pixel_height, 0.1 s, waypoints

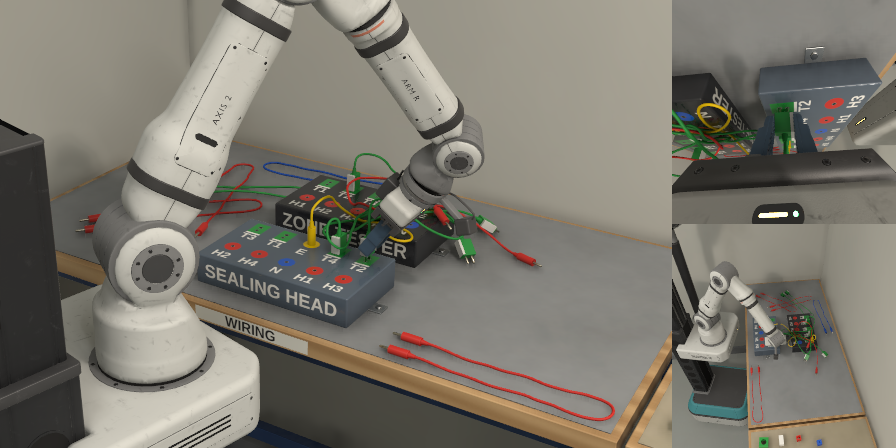R 70 723 1440, -49 83 28, -51 -1 -86, 24. Base. Camera 805, 1 43 90, 100 -2 0

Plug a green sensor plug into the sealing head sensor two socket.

R373243080500500500476 B500500500
